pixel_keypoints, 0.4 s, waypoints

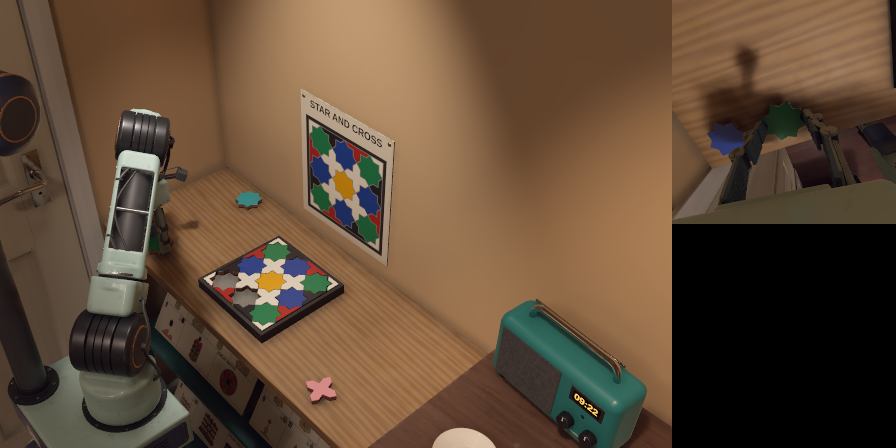R -437 33 1906, -1 78 62, 61 49 -62, 65. Base. Camera 1241, 0 -78 -62

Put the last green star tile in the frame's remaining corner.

R315446487315495486330518489
